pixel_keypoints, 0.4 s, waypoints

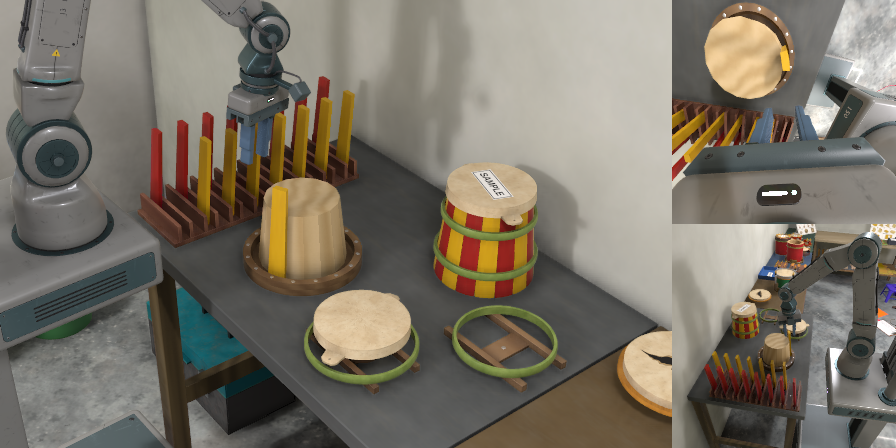R -140 -123 1729, -11 86 50, -56 36 -74, 32. Camera 1071, 1 -84 -54

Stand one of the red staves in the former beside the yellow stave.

R361259549369346546347356550
